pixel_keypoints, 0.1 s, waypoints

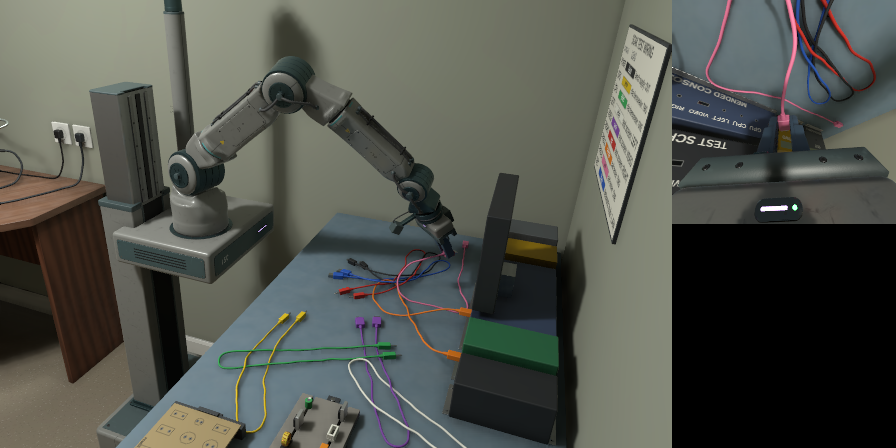R 275 66 1309, 43 71 56, -37 -42 83, 16. Base. Camera 710, 3 -90 -43

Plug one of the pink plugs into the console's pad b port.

R579518424600586408601579400 B500500500
